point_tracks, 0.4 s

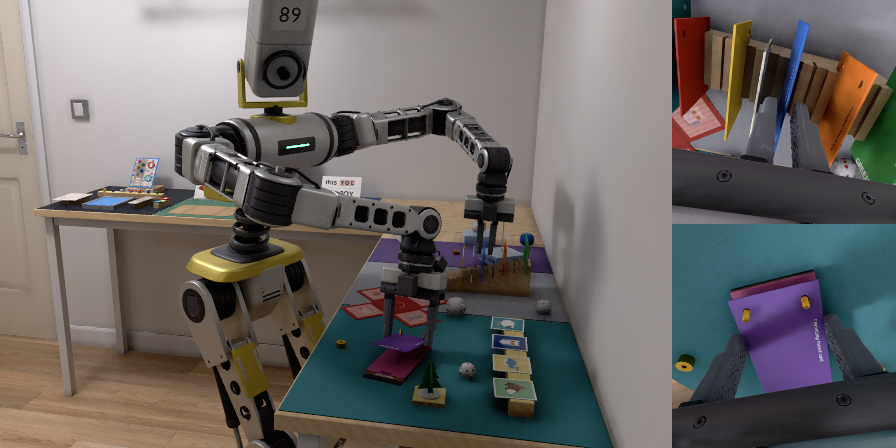R 133 205 1160, -10 99 4, 89 11 -44, 69. L 349 58 1476, -4 97 25, 97 9 -20, 14. Base. Camera 512, 0 -97 -24
0: (414.0, 269.6, 1.155)
1: (384.6, 329.7, 1.180)
2: (430.0, 338.7, 1.140)
10: (489.2, 197.6, 1.446)
11: (491.3, 248.3, 1.472)
12: (476.5, 246.8, 1.479)
base: (0.000, 0.000, 0.000)

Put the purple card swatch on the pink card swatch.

0: (407.7, 281.7, 1.132)
1: (380.3, 338.5, 1.182)
2: (432.3, 349.1, 1.136)
10: (489.1, 197.9, 1.446)
11: (488.2, 248.3, 1.473)
12: (479.5, 247.5, 1.477)
